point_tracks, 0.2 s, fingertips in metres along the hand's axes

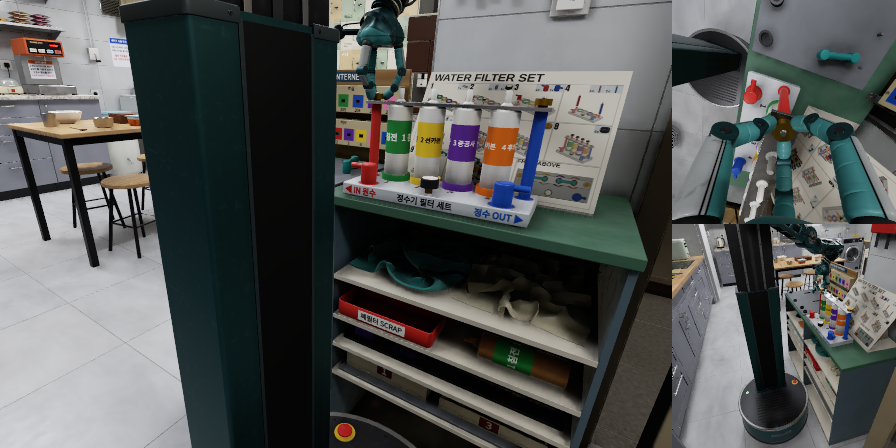R 90 -289 808, -2 94 35, 71 -23 66, 21, tips 0 -19 152, 16 9 152, -18 10 152. Base. Camera 983, 2 -94 -35
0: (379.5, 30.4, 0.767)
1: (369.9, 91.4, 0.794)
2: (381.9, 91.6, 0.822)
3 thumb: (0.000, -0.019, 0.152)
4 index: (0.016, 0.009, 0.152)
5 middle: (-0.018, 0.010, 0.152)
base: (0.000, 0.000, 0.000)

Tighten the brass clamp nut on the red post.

0: (379.8, 29.9, 0.766)
1: (371.4, 91.0, 0.801)
2: (380.9, 91.2, 0.814)
3 thumb: (0.000, -0.011, 0.149)
4 index: (0.006, 0.003, 0.147)
5 middle: (-0.006, 0.003, 0.147)
